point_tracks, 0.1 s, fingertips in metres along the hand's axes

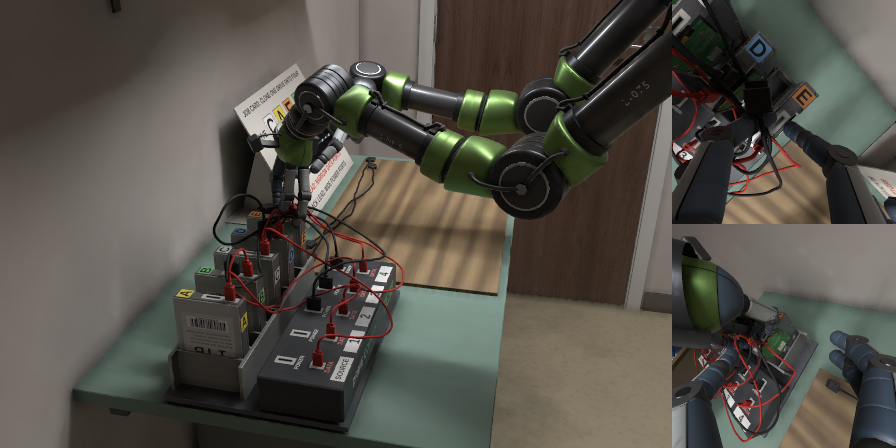R -55 -103 1330, -63 74 -22, -37 -5 93, 100, tips 0 -59 145, 12 58 147, -12 58 147. L -98 -30 1277, -23 90 36, -42 -43 80, 25, tips 0 8 145, 12 -16 147, -12 -51 147. Base. Camera 690, -2 -90 -43
0: (346.3, 118.8, 1.356)
1: (316.4, 165.2, 1.274)
2: (294.1, 166.7, 1.385)
3 thumb: (0.000, -0.059, 0.145)
4 index: (0.012, 0.058, 0.147)
5 middle: (-0.012, 0.058, 0.147)
10: (293.4, 140.8, 1.234)
11: (274.5, 200.6, 1.295)
12: (283.6, 211.1, 1.259)
13 thumb: (0.000, 0.008, 0.145)
14 index: (0.012, -0.016, 0.147)
15 middle: (-0.012, -0.051, 0.147)
base: (0.000, 0.000, 0.000)

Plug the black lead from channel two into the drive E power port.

0: (346.2, 118.8, 1.356)
1: (316.3, 165.3, 1.274)
2: (294.0, 166.8, 1.385)
10: (293.3, 142.2, 1.234)
11: (274.6, 202.0, 1.296)
12: (283.8, 212.6, 1.259)
13 thumb: (0.000, 0.009, 0.144)
14 index: (0.012, -0.017, 0.147)
